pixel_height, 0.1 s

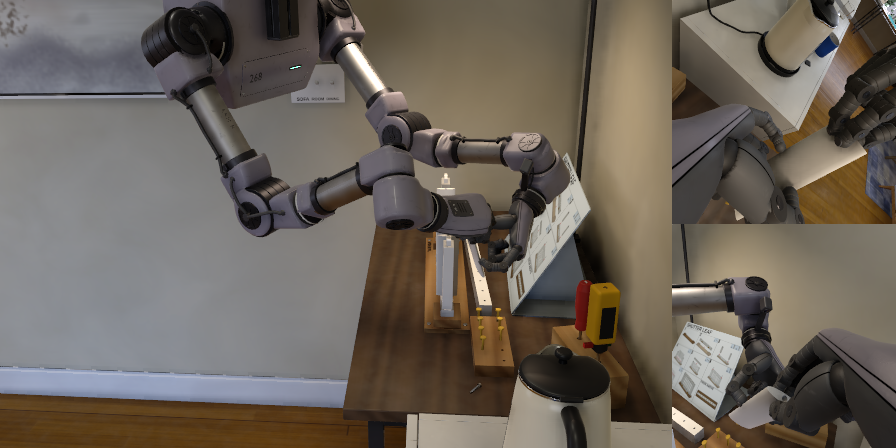R 220 521 1235, 22 77 59, 94 -34 8, 5, tips 15 35 124, 21 55 125, 5 55 125, -11 40 62, -27 37 56. L 235 583 1281, -94 32 -9, -27 -60 75, 25, tips 16 -20 109, 23 -75 109, 5 -46 63, -12 -43 56, -28 -40 51. Base. Camera 853, -1 37 93, 100 3 0

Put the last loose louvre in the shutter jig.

R469231332500500500495t502522492i499489496m500489494r500500497l500500498 L472252270500500500485t502492498i499507498m500500500r500500500l500500501 B500500500
